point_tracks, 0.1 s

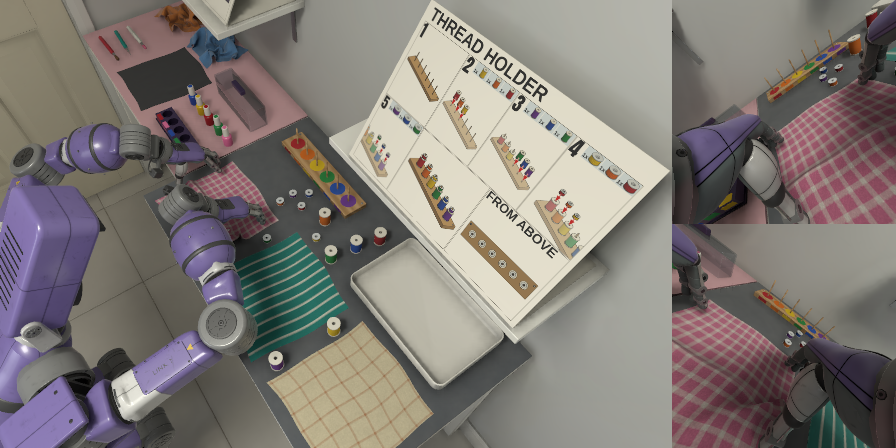R -251 6 1264, 1 55 83, 80 -50 32, 96, tips 15 -12 123, 21 106 124, 4 106 126, -13 107 121. L -369 -123 1351, 1 56 83, -80 50 -32, 96, tips 15 12 123, 21 -105 125, 4 -106 125, -13 -107 121. Base. Camera 1081, 0 -56 -83
0: (226.1, 196.9, 1.165)
1: (215.1, 237.2, 1.246)
2: (255.0, 214.0, 1.283)
3: (0.015, -0.012, 0.123)
4: (0.021, 0.106, 0.124)
5: (0.004, 0.106, 0.126)
6: (-0.013, 0.107, 0.121)
10: (186.2, 146.7, 1.251)
11: (178.3, 187.5, 1.332)
12: (216.7, 167.0, 1.370)
13: (0.015, 0.012, 0.123)
14: (0.021, -0.105, 0.125)
15: (0.004, -0.106, 0.125)
16: (-0.013, -0.107, 0.121)
base: (0.000, 0.000, 0.000)

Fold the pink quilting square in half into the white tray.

0: (226.2, 197.1, 1.165)
1: (215.2, 237.2, 1.246)
2: (255.0, 214.1, 1.283)
3: (0.015, -0.011, 0.124)
5: (0.004, 0.105, 0.126)
6: (-0.013, 0.106, 0.121)
10: (186.3, 146.9, 1.252)
11: (178.4, 187.7, 1.333)
12: (216.8, 167.2, 1.370)
14: (0.021, -0.106, 0.124)
